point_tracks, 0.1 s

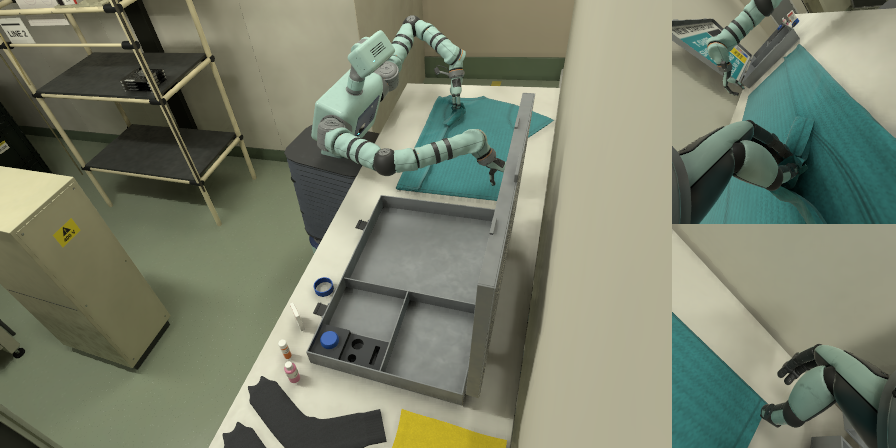R 570 -139 1636, 17 71 68, 91 15 -38, 39, tips 13 14 104, 18 65 105, 3 65 105. L 513 -508 2047, 17 72 68, 3 -69 72, 2, tips 14 -35 103, 18 -49 105, 3 -49 104. Base. Camera 1173, -17 -71 -68
0: (503.0, 154.4, 1.554)
1: (491.7, 181.8, 1.647)
2: (509.6, 183.7, 1.624)
3: (0.013, 0.014, 0.104)
4: (0.018, 0.065, 0.105)
5: (0.003, 0.065, 0.105)
10: (454.2, 79.3, 1.965)
11: (453.8, 103.6, 2.054)
12: (454.6, 106.2, 2.039)
13: (0.014, -0.035, 0.103)
14: (0.018, -0.049, 0.105)
15: (0.003, -0.049, 0.104)
base: (0.000, 0.000, 0.000)

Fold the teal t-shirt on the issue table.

0: (503.1, 154.5, 1.554)
1: (491.8, 181.8, 1.647)
2: (509.6, 183.8, 1.625)
10: (459.3, 77.2, 1.952)
11: (458.7, 102.1, 2.040)
12: (459.8, 104.4, 2.025)
13: (0.014, -0.044, 0.099)
14: (0.017, -0.041, 0.102)
15: (0.003, -0.046, 0.103)
